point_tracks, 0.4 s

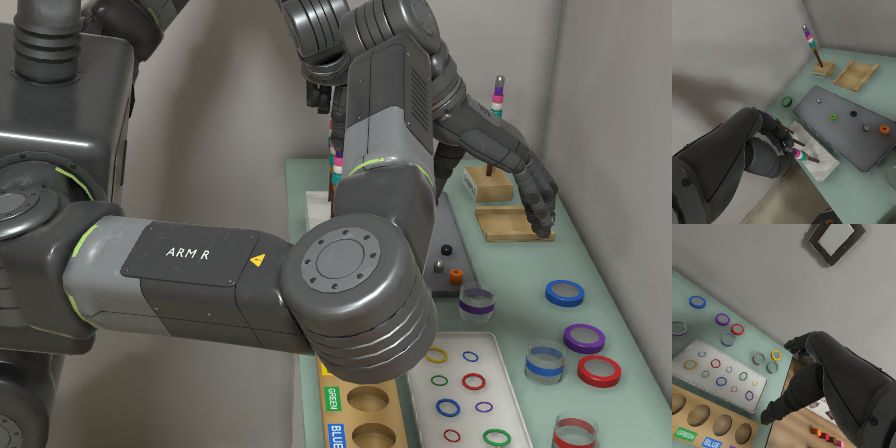R 143 -9 1122, -4 87 48, 100 0 8, 96, tips 15 -12 123, 21 106 124, 4 106 125, -13 107 122, -28 104 102. L 7 -114 1495, -5 88 48, -21 46 -86, 5, tips 15 -36 124, 24 -56 125, 6 -57 126, -10 -40 60, -21 -39 54. Base. Camera 1584, 4 -87 -48
0: (491.1, 103.5, 1.064)
1: (420.4, 214.1, 1.117)
2: (534.5, 214.7, 1.127)
3: (0.015, -0.012, 0.123)
4: (0.021, 0.106, 0.124)
5: (0.004, 0.106, 0.125)
6: (-0.013, 0.107, 0.122)
7: (-0.028, 0.104, 0.102)
10: (345.0, 51.8, 1.437)
11: (338.4, 141.0, 1.484)
12: (342.4, 133.5, 1.506)
13: (0.015, -0.036, 0.124)
14: (0.024, -0.056, 0.125)
15: (0.006, -0.057, 0.126)
16: (-0.010, -0.040, 0.060)
17: (-0.021, -0.039, 0.054)
base: (0.000, 0.000, 0.000)

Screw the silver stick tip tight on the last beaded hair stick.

0: (490.2, 102.9, 1.065)
1: (419.8, 213.7, 1.118)
2: (533.9, 214.1, 1.127)
10: (344.7, 51.0, 1.438)
11: (333.0, 137.6, 1.491)
12: (345.9, 135.2, 1.500)
13: (0.016, -0.045, 0.121)
14: (0.023, -0.051, 0.123)
15: (0.006, -0.051, 0.123)
16: (-0.010, -0.041, 0.057)
17: (-0.021, -0.040, 0.052)
